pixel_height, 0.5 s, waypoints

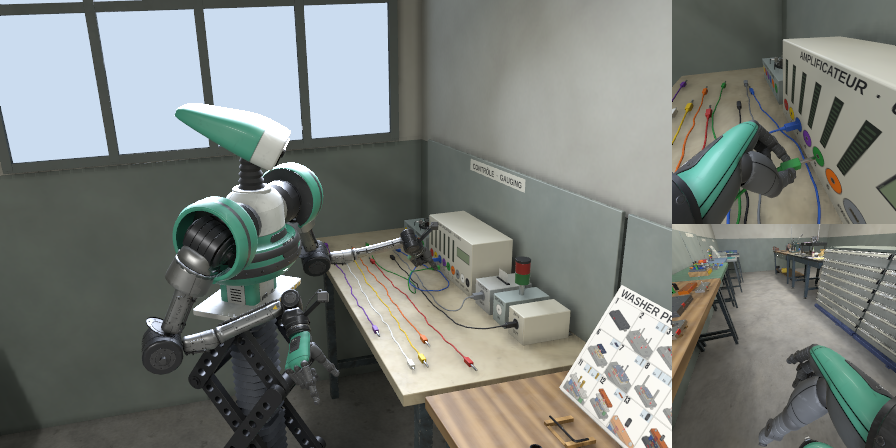R -60 759 1150, 56 80 -22, -37 1 -93, 72, tips 15 -12 123, 15 106 124, 6 43 74, -10 40 66, -22 39 60. L 325 791 1943, 57 81 11, 19 0 -98, 2, tips 16 -34 124, 16 -56 125, 7 -45 63, -10 -43 56, -22 -42 51. Base. Camera 850, -1 30 95, 100 5 0

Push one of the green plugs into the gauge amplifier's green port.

R325385091500500500499t500500500i500500500m500500500r500500500l500500500 L434265057500499500498t502475490i505525488m500500500r500500500l500501500 B500500500
